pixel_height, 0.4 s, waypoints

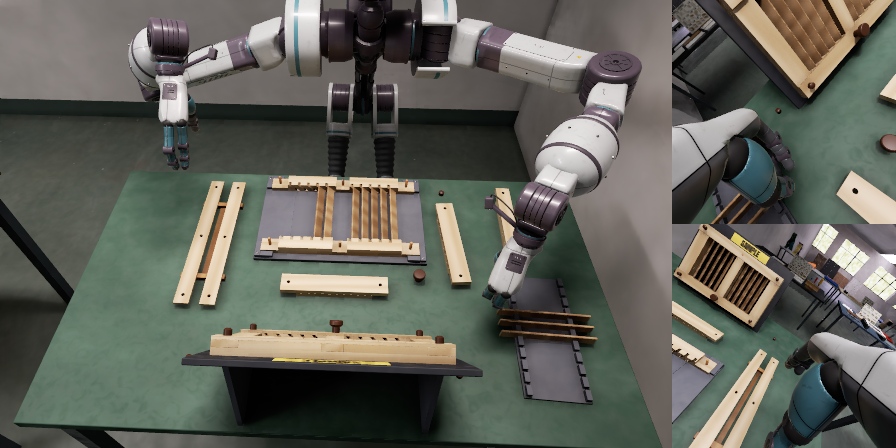R -377 775 921, 0 100 0, -3 0 -100, 119, tips 21 -14 152, 30 130 154, 6 130 155. L 378 950 605, 10 96 27, 35 -29 89, 9, tips 21 -43 153, 34 -72 155, 9 -73 155. Base. Camera 1055, 0 76 65, 100 0 0

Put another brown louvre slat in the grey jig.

R187143279500500500500t500500500i500500500m500500500 L552318093489472502500t500500500m500500500 B500500500
